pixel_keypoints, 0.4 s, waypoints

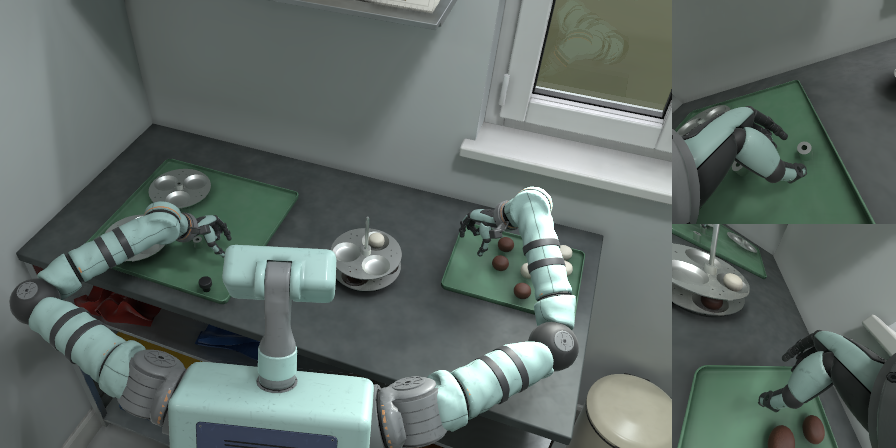R 311 42 1521, -17 76 63, -49 -62 61, 36, tips 13 6 104, 12 72 105, 5 37 62. L -261 49 1561, 47 68 56, -12 68 -72, 27, tips 13 -12 104, 13 -66 105, 6 -37 62. Base. Camera 1155, 0 -73 -68

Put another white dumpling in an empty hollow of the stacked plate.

R721491500700564496690535503t500500500i500500500m500500500 L359477500387542498391517502t500500500i500499500m500500500 B500500500
